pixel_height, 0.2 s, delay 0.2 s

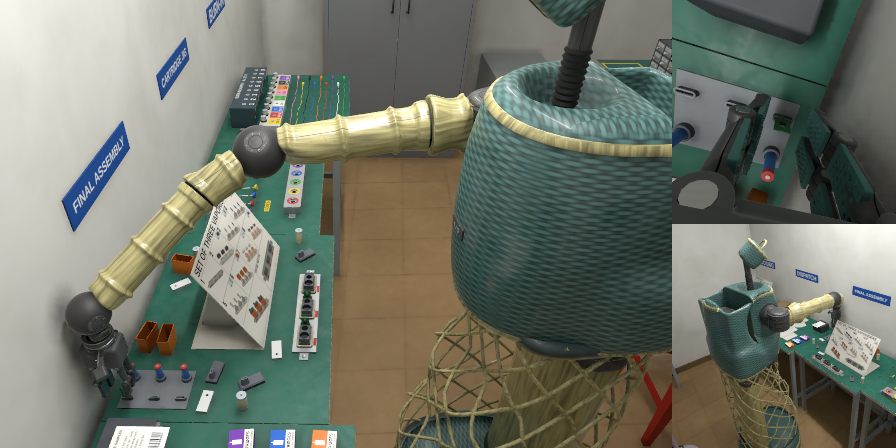R -495 1021 749, 1 100 -1, -100 1 1, 38. Base. Camera 1104, 0 60 80, 100 0 0

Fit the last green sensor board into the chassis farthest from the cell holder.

R117385074500500501500 B500500500
